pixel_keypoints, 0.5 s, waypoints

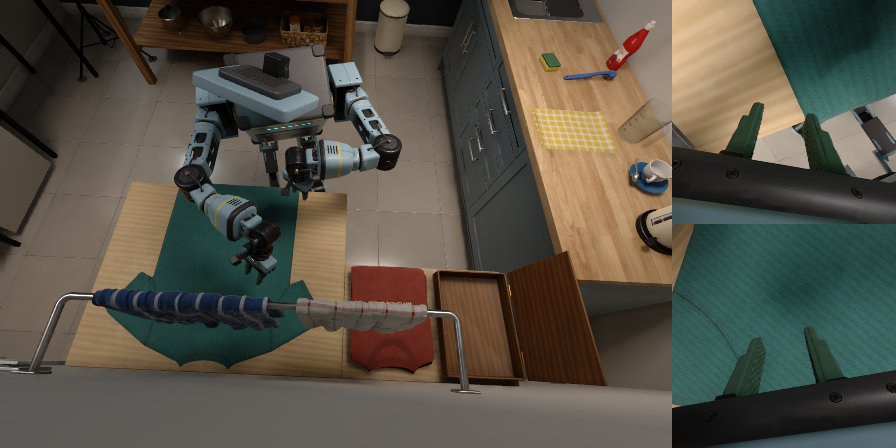R -275 174 1033, -33 69 64, -77 -59 24, 42. L -139 -119 1199, -4 41 91, -76 -60 24, 42. Base. Camera 1131, 4 -42 -91

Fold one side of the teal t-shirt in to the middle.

R423542500 L461427500458446500469460500 B498436584
